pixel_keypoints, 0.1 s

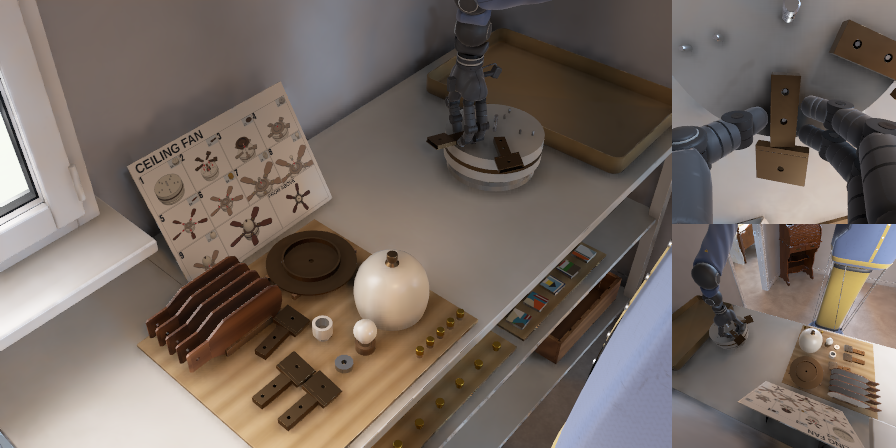R 300 -218 1848, 2 76 64, 36 60 -72, 30, tips 0 -27 176, 15 25 178, -15 26 178. Base. Camera 1996, -3 -75 -66

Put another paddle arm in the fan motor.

R630290496620347498631365495t500499500i500502500m500501500 B500500500
